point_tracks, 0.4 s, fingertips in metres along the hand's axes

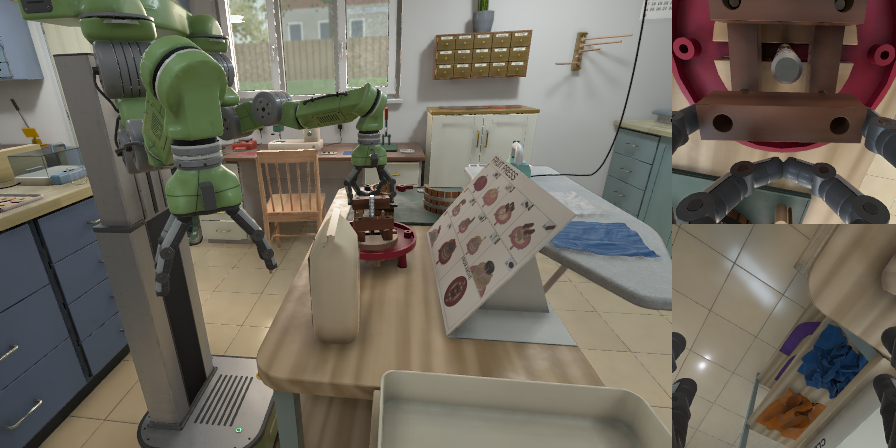R -170 63 527, 3 93 36, 90 -19 39, 126, tips 18 -74 147, 18 74 147, -18 74 147, -18 -74 147. L 92 -73 1021, 3 93 37, -100 5 -4, 94, tips 19 53 146, 18 -57 146, -18 -6 139, -18 6 139. Base. Camera 462, -3 -93 -37
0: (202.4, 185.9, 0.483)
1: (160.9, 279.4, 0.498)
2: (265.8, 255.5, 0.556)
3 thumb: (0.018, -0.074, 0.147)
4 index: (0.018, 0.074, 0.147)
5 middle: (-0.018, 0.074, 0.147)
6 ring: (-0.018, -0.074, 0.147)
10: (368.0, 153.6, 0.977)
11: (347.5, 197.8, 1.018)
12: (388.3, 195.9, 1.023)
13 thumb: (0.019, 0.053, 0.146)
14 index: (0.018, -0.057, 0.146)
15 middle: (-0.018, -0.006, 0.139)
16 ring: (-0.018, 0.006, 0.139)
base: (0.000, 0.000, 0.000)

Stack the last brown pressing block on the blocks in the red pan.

0: (202.5, 186.0, 0.484)
1: (160.9, 279.5, 0.498)
2: (265.9, 255.6, 0.556)
10: (367.1, 157.4, 0.982)
11: (349.4, 201.0, 1.024)
12: (384.7, 199.4, 1.028)
13 thumb: (0.019, 0.022, 0.142)
14 index: (0.018, -0.011, 0.140)
15 middle: (-0.018, -0.001, 0.137)
16 ring: (-0.018, 0.001, 0.137)
